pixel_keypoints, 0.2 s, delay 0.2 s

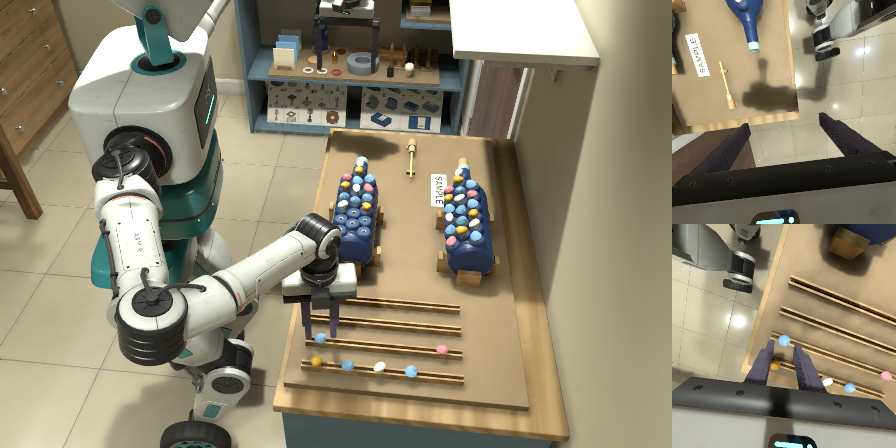R -30 206 1103, 0 72 69, 100 -6 6, 36. L 27 -414 1489, 0 72 69, -99 -7 8, 128. Base. Camera 988, 0 -72 -69

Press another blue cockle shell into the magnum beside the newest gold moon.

R483607512 L510197500 B500500500
